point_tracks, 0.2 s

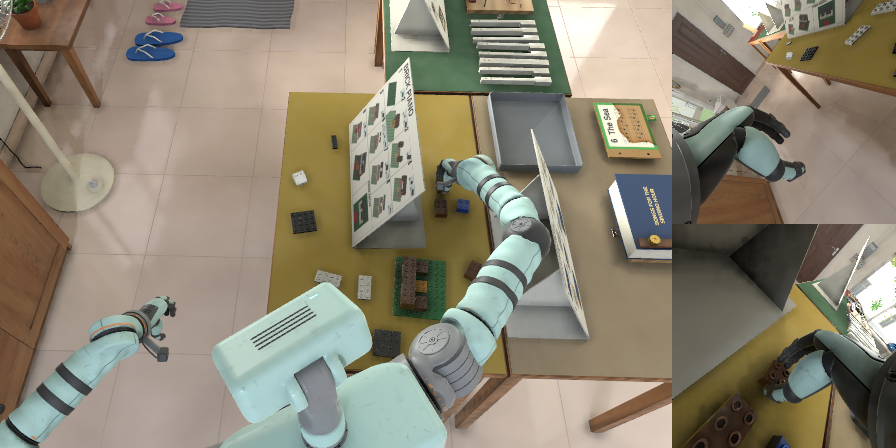R 293 -112 1481, -11 53 84, -11 -85 51, 35, tips 13 16 105, 17 63 106, 3 64 105. L -364 215 1150, 0 51 86, -17 84 -51, 39, tips 12 -13 104, 18 -65 105, 3 -65 105. Base. Camera 2014, 0 -52 -86
0: (454.0, 154.8, 1.380)
1: (443.4, 190.5, 1.467)
2: (439.1, 174.3, 1.496)
3: (0.013, 0.016, 0.105)
4: (0.017, 0.063, 0.106)
5: (0.003, 0.064, 0.105)
10: (148.4, 301.2, 1.048)
11: (160.6, 336.1, 1.136)
12: (169.7, 310.4, 1.165)
13: (0.012, -0.013, 0.104)
14: (0.018, -0.065, 0.105)
15: (0.003, -0.065, 0.105)
base: (0.000, 0.000, 0.000)

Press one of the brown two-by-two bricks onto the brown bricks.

0: (453.9, 155.6, 1.383)
1: (443.1, 190.3, 1.471)
2: (439.2, 175.8, 1.497)
3: (0.013, 0.018, 0.104)
4: (0.017, 0.062, 0.105)
5: (0.003, 0.062, 0.105)
10: (148.4, 301.3, 1.048)
11: (160.6, 336.2, 1.135)
12: (169.7, 310.3, 1.165)
13: (0.013, -0.013, 0.104)
15: (0.003, -0.066, 0.105)
